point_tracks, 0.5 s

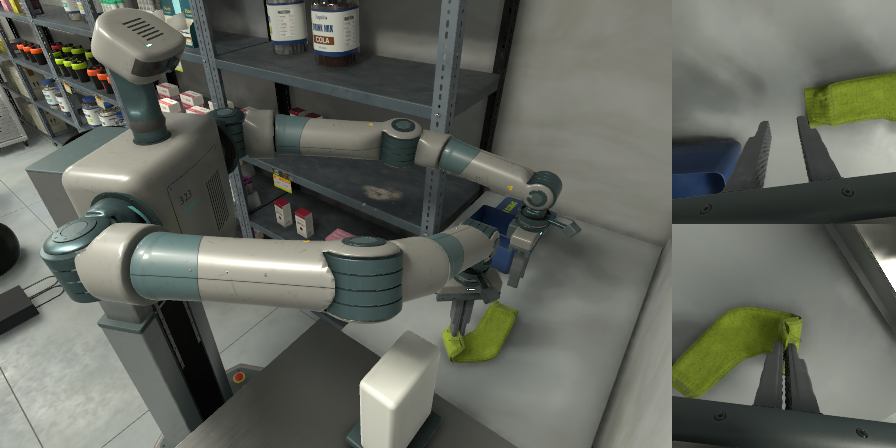R 277 240 927, 4 81 59, -100 5 1, 4. L 462 136 1040, 4 81 58, -62 48 -62, 34. Base. Camera 819, -5 -81 -59
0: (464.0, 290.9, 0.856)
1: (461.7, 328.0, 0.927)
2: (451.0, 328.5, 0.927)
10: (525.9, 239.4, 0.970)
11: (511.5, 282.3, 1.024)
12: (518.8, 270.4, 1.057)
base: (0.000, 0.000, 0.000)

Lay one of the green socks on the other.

0: (484.6, 302.6, 0.878)
1: (483.4, 337.5, 0.949)
2: (468.2, 339.1, 0.948)
10: (526.0, 239.4, 0.971)
11: (511.5, 282.2, 1.024)
12: (518.8, 270.4, 1.057)
